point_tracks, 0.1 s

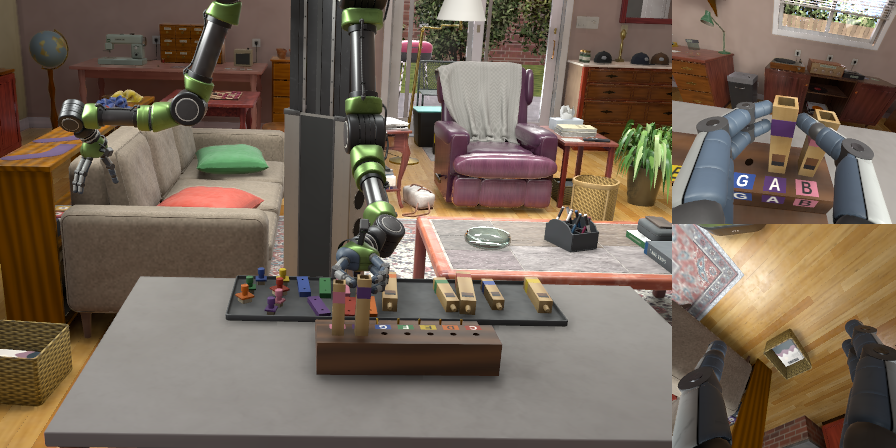R -748 -125 2306, -3 95 31, -53 25 -81, 126, tips 0 -75 146, 12 74 147, -12 74 147. L 54 115 1441, 7 41 -91, -99 -4 -9, 25, tips 0 22 144, 12 -20 146, -12 -21 146. Base. Camera 722, 3 -95 -31
0: (93.3, 145.2, 2.270)
1: (114.0, 178.3, 2.366)
2: (77.1, 187.8, 2.247)
3: (0.000, -0.075, 0.146)
4: (0.012, 0.074, 0.147)
5: (-0.012, 0.074, 0.147)
10: (356.6, 254.5, 1.551)
11: (351.1, 281.4, 1.439)
12: (374.0, 282.2, 1.443)
13: (0.000, 0.022, 0.144)
14: (0.012, -0.020, 0.146)
15: (-0.012, -0.021, 0.146)
base: (0.000, 0.000, 0.000)

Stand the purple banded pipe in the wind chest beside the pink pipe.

0: (93.3, 145.2, 2.270)
1: (114.0, 178.3, 2.366)
2: (77.1, 187.7, 2.247)
10: (357.7, 251.4, 1.560)
11: (351.6, 277.9, 1.448)
12: (374.8, 278.5, 1.452)
13: (0.000, 0.023, 0.145)
14: (0.012, -0.021, 0.146)
15: (-0.012, -0.022, 0.146)
